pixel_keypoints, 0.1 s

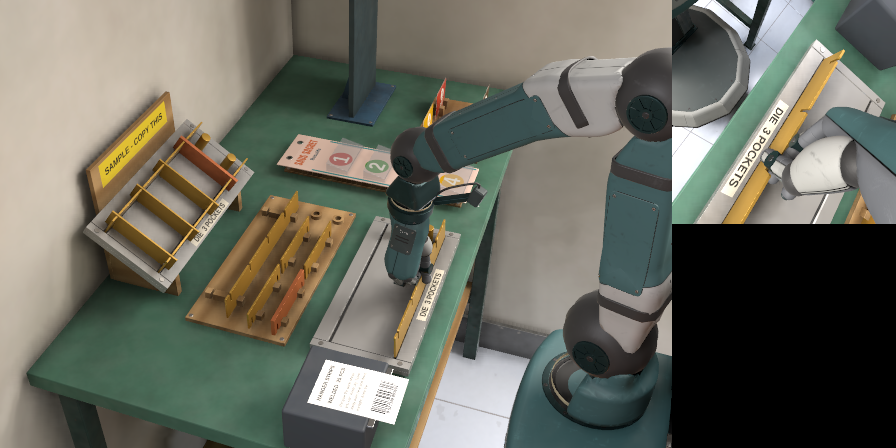R 126 67 1316, 24 25 94, -42 90 -13, 0, tips 37 59 115, 21 48 122, 5 40 110. Camera 926, 0 -78 -63

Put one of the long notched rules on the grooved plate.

R567541502582558502577575502t491499502i500499499m500501500
